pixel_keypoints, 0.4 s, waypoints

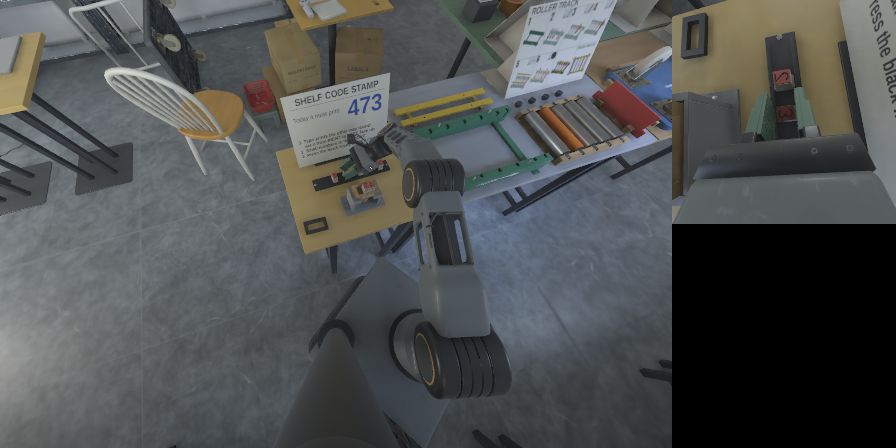R 36 -192 811, -76 46 45, -32 -88 36, 27. Base. Camera 1525, 0 -37 -93

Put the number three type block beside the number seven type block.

R536388496510424499508413493 B500500500
